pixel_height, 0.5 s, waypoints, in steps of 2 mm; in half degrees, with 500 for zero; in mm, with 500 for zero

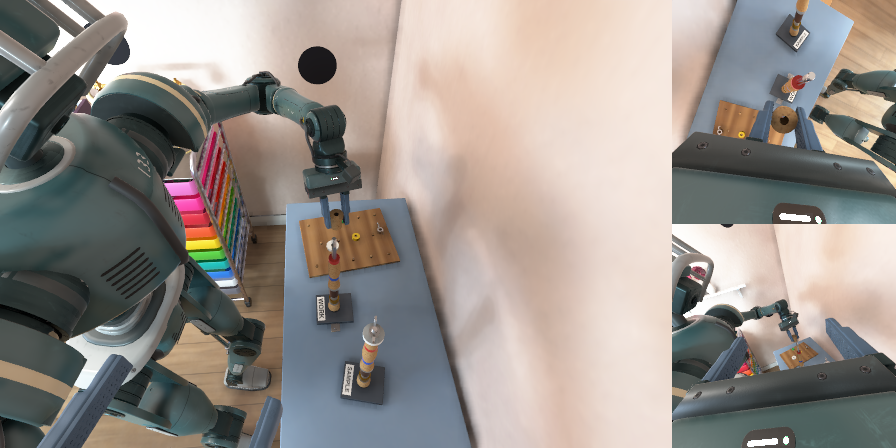R -103 268 63, 24 7 97, 97 0 -24, 110. L 3 587 491, 10 93 -36, -96 0 -28, 30. Camera 1626, 0 77 63, 100 0 0

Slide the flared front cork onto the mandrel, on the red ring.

R187396679500500500500 L327217543500501500471
